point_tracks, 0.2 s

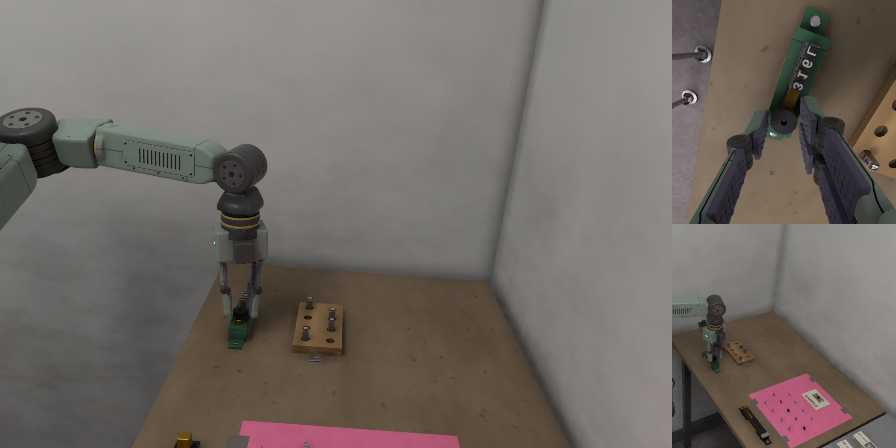R -168 140 977, -7 93 37, 95 -5 30, 29. Base. Camera 1355, 7 -93 -36
0: (239.5, 239.8, 0.933)
1: (224.9, 304.0, 0.970)
2: (253.2, 301.4, 0.985)
base: (0.000, 0.000, 0.000)

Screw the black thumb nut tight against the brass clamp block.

0: (239.9, 240.4, 0.934)
1: (225.5, 305.5, 0.967)
2: (253.0, 301.1, 0.988)
